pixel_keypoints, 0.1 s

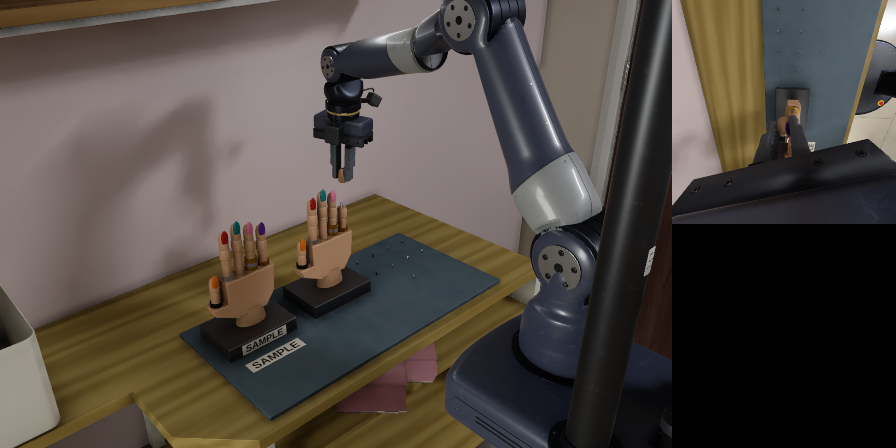R 14 -104 1272, 0 88 48, 86 25 -45, 17. Base. Camera 745, -3 -89 -45

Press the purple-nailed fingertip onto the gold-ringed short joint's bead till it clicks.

R505344490501426488509431492 B500500500
